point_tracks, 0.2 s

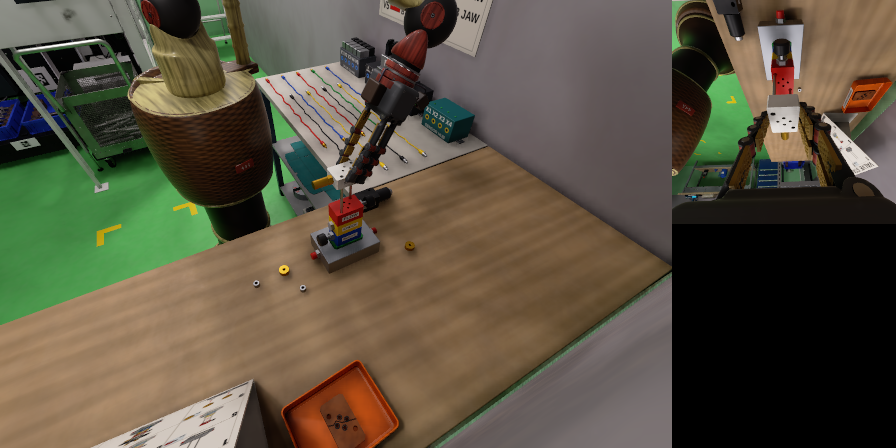R 31 -119 619, -43 76 49, 47 65 -60, 45. Base. Camera 650, 0 -67 -74
0: (379.5, 110.1, 0.560)
1: (342.4, 156.8, 0.638)
2: (358.2, 173.8, 0.599)
base: (0.000, 0.000, 0.000)

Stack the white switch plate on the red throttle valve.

0: (378.4, 122.2, 0.579)
1: (343.5, 167.4, 0.654)
2: (356.3, 181.7, 0.621)
